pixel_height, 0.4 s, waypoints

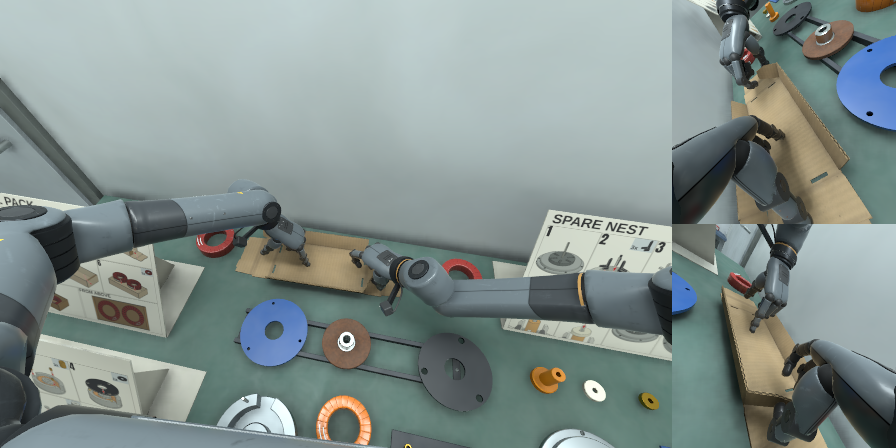R 80 686 380, -12 98 18, -57 -22 79, 23, tips 18 19 108, 26 73 109, 6 44 75, -13 40 67. L -135 691 435, -23 97 6, -97 -23 7, 72, tips 17 13 122, 29 -107 123, 6 -44 75, -13 -40 67. Base. Head 6 52. Camera 719, 0 79 62, 100 0 0

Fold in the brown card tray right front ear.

R355268033500486500501t499500499i500500500m500500500r500500500 L283256015501499506485t500500499i499506501m500500500r500500500 B500500499 E499499
